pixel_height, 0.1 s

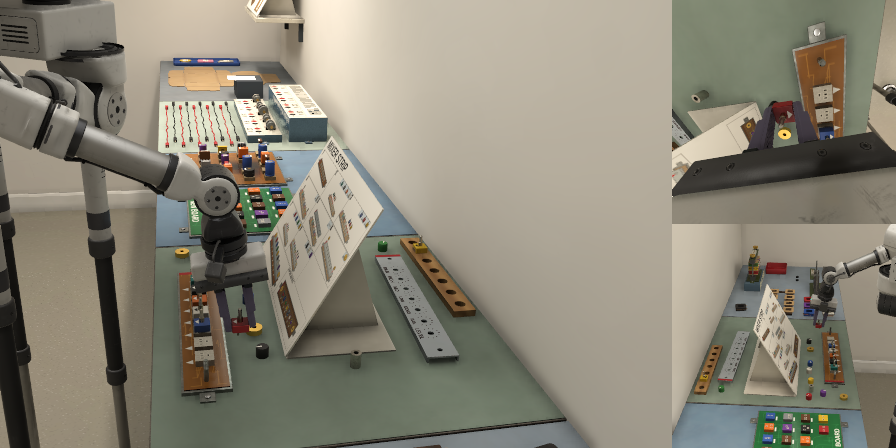R -128 583 981, 15 99 3, -97 15 -20, 27. Base. Camera 670, 2 39 92, 100 -4 0

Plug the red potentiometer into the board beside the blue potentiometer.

R213311083500499500473 B500500500
